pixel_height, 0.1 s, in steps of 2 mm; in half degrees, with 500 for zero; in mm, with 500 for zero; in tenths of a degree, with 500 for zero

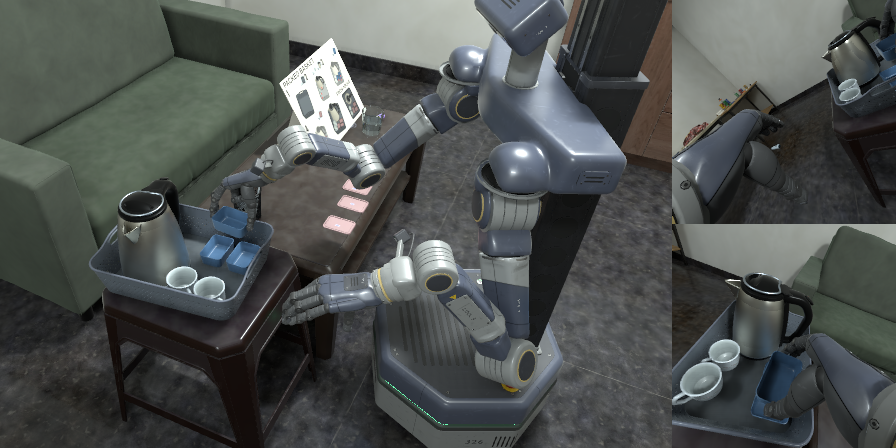R -211 826 999, -19 93 -30, -90 -4 44, 77, tips 15 0 125, 24 93 126, 6 92 125, -10 43 56, -22 42 51. L -6 777 667, -41 91 -1, 91 41 1, 96, tips 15 12 123, 21 -106 124, 4 -106 125, -13 -107 122, -28 -104 102. Base. Camera 1477, 2 64 77, 100 -3 0

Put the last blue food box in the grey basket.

R221233320499493497485t500511501i499495500m500494500r500500500l500500500 L318316350 B500500500
